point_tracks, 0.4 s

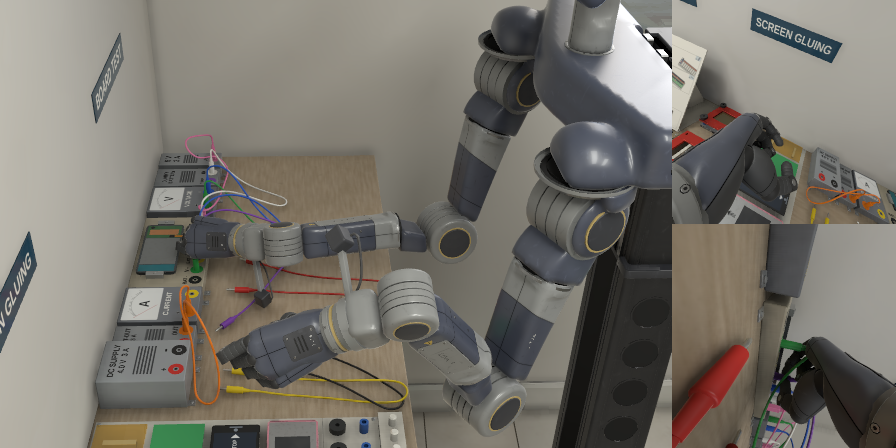R -262 33 1693, -30 -10 95, -95 3 -30, 0, tips 14 38 106, 18 57 109, 7 45 63, -10 43 56, -22 42 51. L -117 152 1142, -53 15 84, 76 -35 54, 14, tips 17 -27 106, 17 -68 108, 6 -44 74, -10 -40 66, -21 -39 60. Base. Camera 999, 1 -84 -55
0: (208.5, 248.2, 1.579)
1: (203.4, 240.3, 1.696)
2: (192.9, 240.7, 1.690)
3: (0.014, 0.038, 0.106)
4: (0.018, 0.057, 0.109)
5: (0.007, 0.045, 0.063)
6: (-0.010, 0.043, 0.056)
7: (-0.022, 0.042, 0.051)
10: (288.7, 337.0, 1.041)
11: (254.7, 335.4, 1.151)
12: (232.9, 346.6, 1.132)
13: (0.017, -0.027, 0.106)
14: (0.017, -0.068, 0.108)
15: (0.006, -0.044, 0.074)
16: (-0.010, -0.040, 0.066)
17: (-0.021, -0.039, 0.060)
base: (0.000, 0.000, 0.000)

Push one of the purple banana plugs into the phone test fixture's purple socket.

0: (207.7, 252.6, 1.584)
1: (204.0, 243.4, 1.701)
2: (193.6, 244.0, 1.695)
3: (0.021, 0.061, 0.090)
4: (0.024, 0.033, 0.091)
10: (287.0, 337.1, 1.041)
11: (253.3, 335.6, 1.151)
12: (231.4, 346.9, 1.133)
13: (0.016, -0.027, 0.107)
14: (0.018, -0.068, 0.108)
